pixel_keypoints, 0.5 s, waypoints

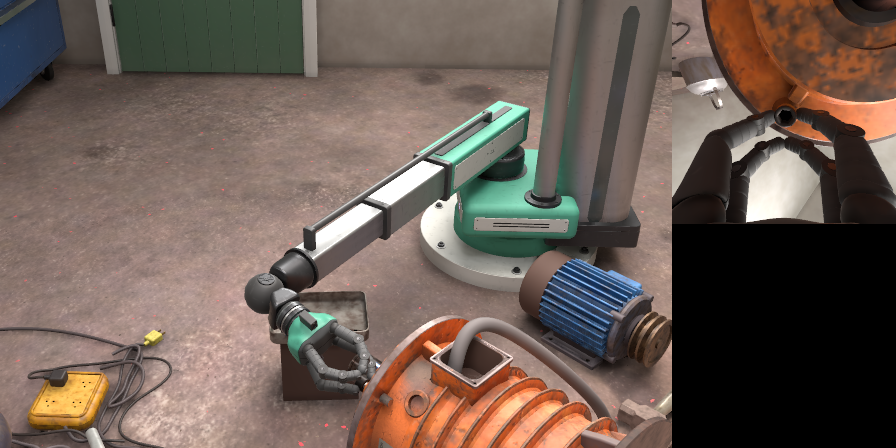R 38 251 1306, 68 51 -53, 73 -55 40, 20, tips 17 -15 145, 18 21 147, -18 7 144, -18 -7 144. Camera 1184, -1 -86 -51

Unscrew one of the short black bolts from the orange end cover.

R474663500511742499534712503t502491501i500503499m500514502r500486502
